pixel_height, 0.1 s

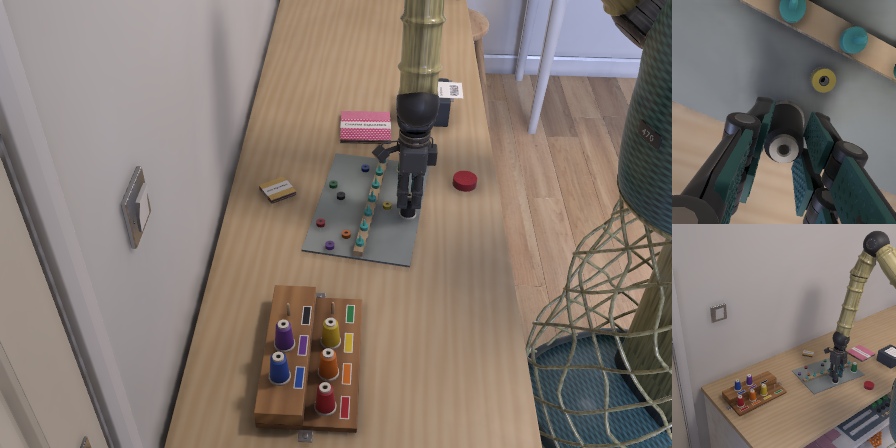R 161 1020 1237, 0 100 0, 6 0 100, 26. Base. Camera 1080, 0 67 75, 100 0 0

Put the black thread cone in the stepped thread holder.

R408193066500500500496 B500500500
